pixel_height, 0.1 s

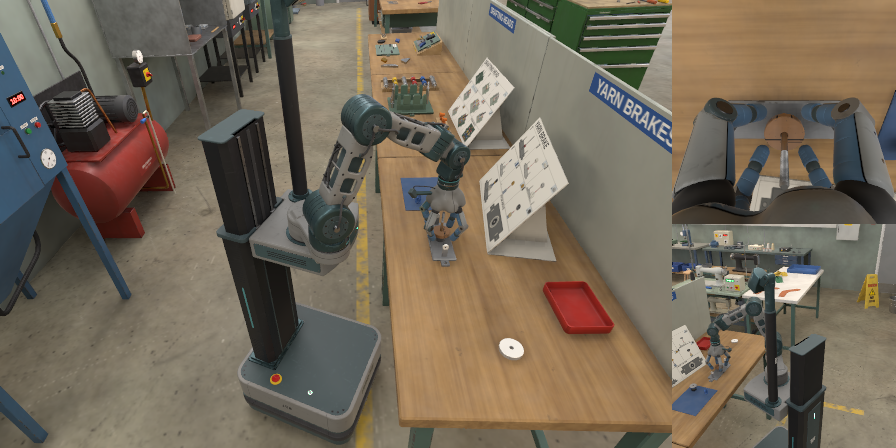R 289 776 970, 0 100 0, 74 0 68, 67, tips 0 -43 157, 44 0 157, 0 43 157, -43 0 158. Base. Camera 827, -3 61 79, 100 4 0

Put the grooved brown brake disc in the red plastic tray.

R440228051500500500501i500500500m500501500r499500500
